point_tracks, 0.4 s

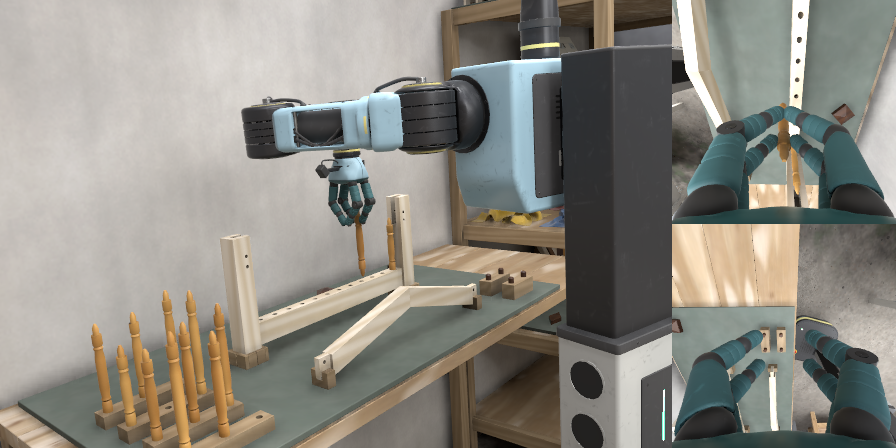R 501 -149 1545, 9 98 18, 72 6 -69, 43, tips 19 -30 131, 19 30 131, -19 30 131, -19 -30 131. L 35 -12 1392, 8 98 16, -72 -5 69, 0, tips 19 7 130, 19 -7 130, -19 -14 132, -19 14 132. Base. Camera 485, -8 -98 -18
0: (540.2, 111.4, 1.523)
1: (529.4, 161.5, 1.566)
2: (554.1, 161.5, 1.523)
3: (0.019, -0.030, 0.131)
4: (0.019, 0.030, 0.131)
5: (-0.019, 0.030, 0.131)
6: (-0.019, -0.030, 0.131)
10: (346.4, 162.5, 1.372)
11: (347.5, 217.1, 1.399)
12: (354.2, 217.5, 1.385)
13: (0.019, 0.007, 0.130)
14: (0.019, -0.007, 0.130)
15: (-0.019, -0.014, 0.132)
16: (-0.019, 0.014, 0.132)
base: (0.000, 0.000, 0.000)

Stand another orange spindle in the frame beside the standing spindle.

0: (540.5, 111.6, 1.523)
1: (529.5, 161.7, 1.567)
2: (554.5, 161.6, 1.523)
10: (367.1, 161.4, 1.455)
11: (367.6, 212.8, 1.483)
12: (374.2, 213.3, 1.469)
13: (0.019, 0.005, 0.130)
14: (0.019, -0.003, 0.129)
15: (-0.019, -0.006, 0.129)
16: (-0.019, 0.006, 0.129)
